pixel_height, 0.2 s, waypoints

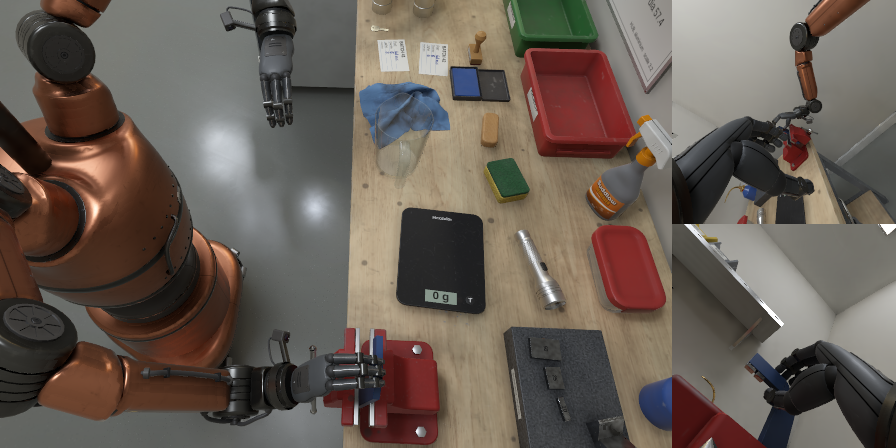R 51 639 133, 98 18 5, 19 -98 -1, 23, tips 13 22 104, 17 57 105, 4 58 105, -10 58 102. L -101 550 533, 5 93 -37, -6 38 93, 59, tips 13 -3 105, 17 -76 105, 4 -75 105, -10 -76 102. Camera 822, 0 87 50, 100 0 0

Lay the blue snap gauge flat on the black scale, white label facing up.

R372367183500500500494t500503501i500497501m500495500r500495500 L275110272500500500501t500500500i500500501m500499500r500499500
